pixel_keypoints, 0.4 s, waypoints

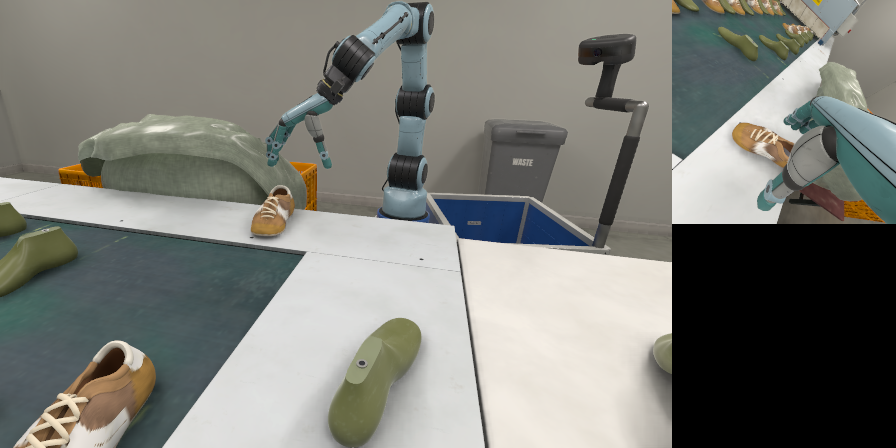R -89 -153 903, -2 93 37, -99 -7 12, 114, tips 18 -13 147, 25 124 148, 5 125 149, -15 125 145, -33 123 122. Camera 363, 2 -93 -37

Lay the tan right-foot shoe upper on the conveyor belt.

R438359550465433547414428549t500500500
